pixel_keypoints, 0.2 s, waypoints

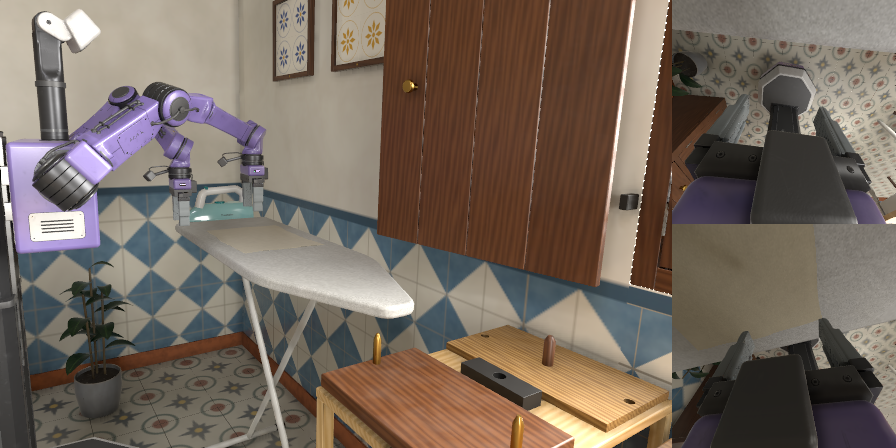R -256 -59 1507, -2 98 19, 44 18 -88, 94. L -462 -15 1467, -2 98 18, 45 17 -88, 94. Base. Camera 476, 2 -98 -19

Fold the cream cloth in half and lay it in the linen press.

R416412500411466500422474501 L344431499 B605503533
